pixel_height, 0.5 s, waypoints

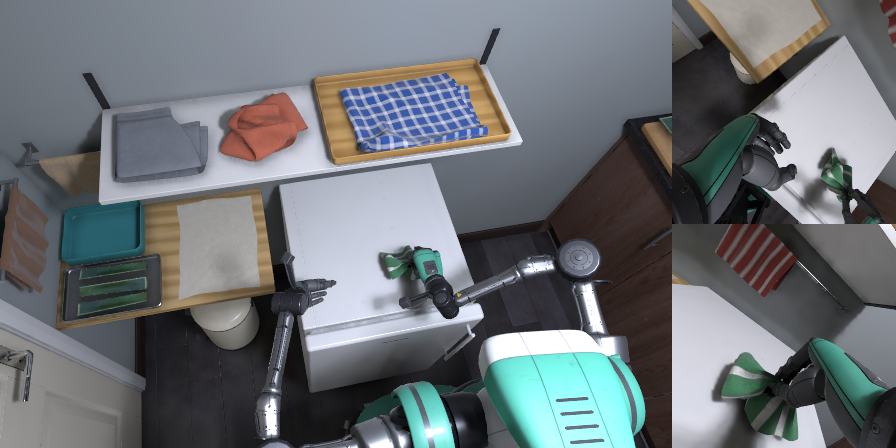R 281 1272 560, -9 88 47, -17 -48 86, 1, tips 16 34 125, 21 51 126, 4 51 125, -13 47 121, -28 49 109. L 22 1184 449, 78 49 38, 60 -76 -25, 24, tips 15 -27 124, 21 -66 125, 4 -66 125, -12 -67 121, -27 -69 109. Base. Camera 1360, 4 88 47, 100 -4 0

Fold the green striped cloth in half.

R412268067503500501499t500514496i499493497m500497499r500501500l500500500 Li500499501m500500500r500500500l500500500 B500500500
